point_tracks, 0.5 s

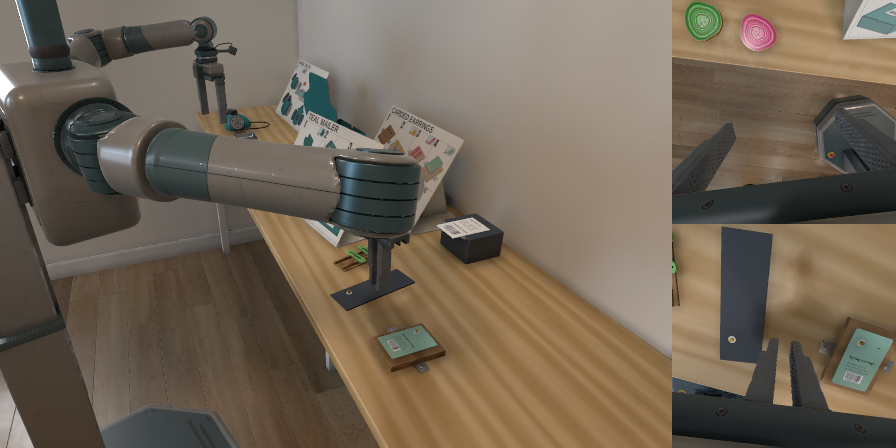R 91 123 1030, 1 89 46, 53 38 -76, 16. L -398 -355 1563, 0 89 46, 61 37 -70, 128. Base. Camera 665, 0 -89 -46
0: (379.2, 231.3, 0.975)
1: (372.6, 276.6, 1.043)
2: (382.5, 284.5, 1.016)
10: (208.3, 76.1, 1.507)
11: (223.0, 118.8, 1.510)
12: (203.5, 109.5, 1.615)
base: (0.000, 0.000, 0.000)

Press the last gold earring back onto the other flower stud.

0: (351.0, 228.3, 1.043)
1: (345.0, 271.4, 1.110)
2: (356.2, 277.5, 1.088)
10: (208.1, 76.1, 1.507)
11: (222.8, 118.8, 1.511)
12: (203.3, 109.5, 1.615)
